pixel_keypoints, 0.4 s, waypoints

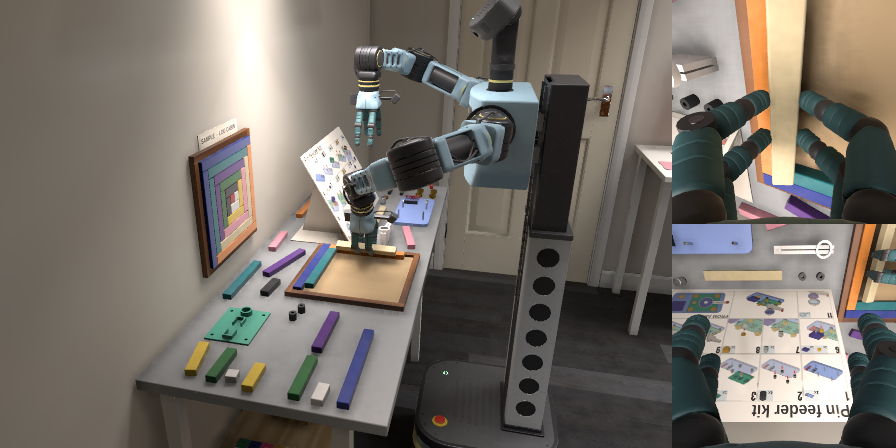R 95 -257 1584, 2 92 38, -26 37 -89, 112, tips 19 -66 131, 19 66 131, -19 66 131, -19 -66 131. L 82 59 1485, 11 73 68, -25 68 -69, 20, tips 18 18 131, 19 -18 131, -19 -18 131, -19 18 131. Base. Camera 675, -1 -92 -38

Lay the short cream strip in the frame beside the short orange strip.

R532307500536361500526376500 L525492507526544510528534503t500497499i500505499m500506498r500494498 B500500500
